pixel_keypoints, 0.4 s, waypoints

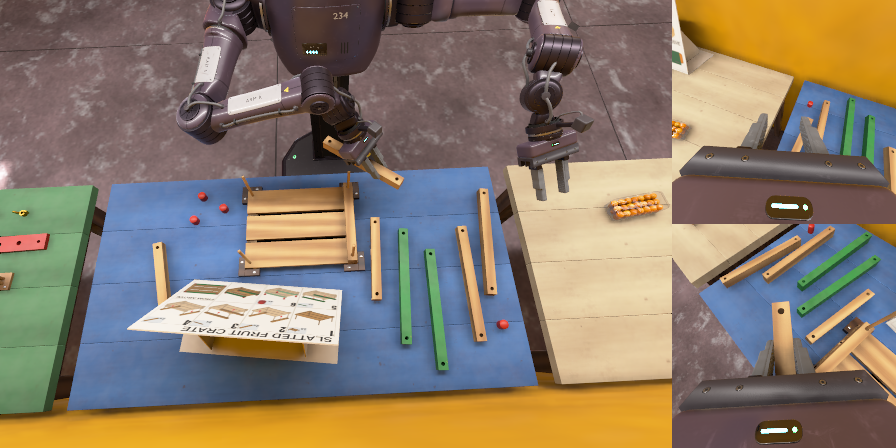R 113 -143 910, 53 60 60, -56 78 -28, 25. L 480 -73 766, 29 92 27, -94 33 -11, 46. Base. Camera 975, -1 -35 -94

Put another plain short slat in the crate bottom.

R470380464492439455486444465 L707370500 B500500500
